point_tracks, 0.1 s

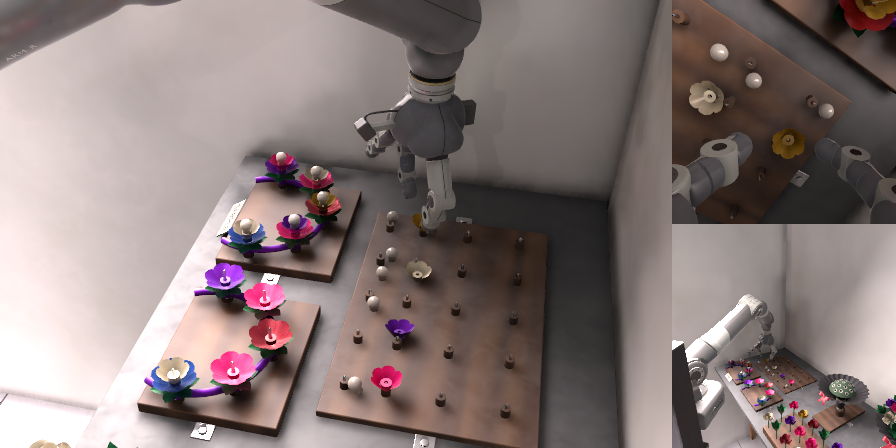R 120 -33 1167, -1 78 62, -29 -60 75, 56, tips 0 -41 176, 30 125 157, 0 38 178, -30 125 157. Base. Camera 1565, 0 -79 -61
0: (426.3, 127.7, 1.092)
1: (429.2, 215.7, 1.138)
2: (409.7, 184.8, 1.195)
3: (0.000, -0.041, 0.176)
4: (0.030, 0.125, 0.157)
5: (0.000, 0.038, 0.178)
6: (-0.030, 0.125, 0.157)
base: (0.000, 0.000, 0.000)

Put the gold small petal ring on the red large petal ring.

0: (430.5, 138.5, 1.112)
1: (434.1, 224.4, 1.159)
2: (414.6, 193.5, 1.216)
5: (0.000, 0.039, 0.178)
